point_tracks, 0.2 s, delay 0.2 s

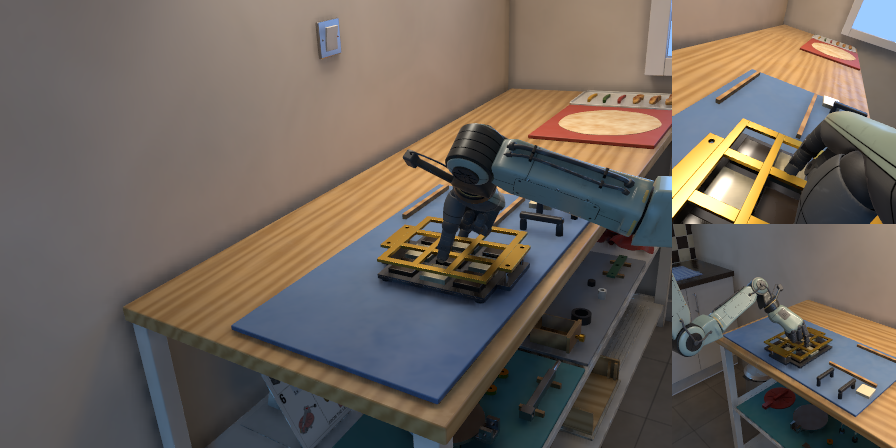R 208 32 1144, -19 81 55, 56 -37 74, 43, tips 17 14 149, 18 99 150, 8 54 76, -14 52 68. Camera 559, -9 -92 -39
0: (473.2, 184.0, 1.077)
1: (444.5, 248.3, 1.120)
2: (459.7, 234.2, 1.167)
3: (0.017, 0.014, 0.149)
4: (0.018, 0.099, 0.150)
5: (0.008, 0.054, 0.076)
6: (-0.014, 0.052, 0.068)

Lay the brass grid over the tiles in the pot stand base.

0: (474.4, 185.9, 1.078)
1: (446.5, 248.0, 1.126)
2: (458.2, 237.7, 1.162)
3: (0.022, 0.060, 0.137)
4: (0.025, 0.052, 0.137)
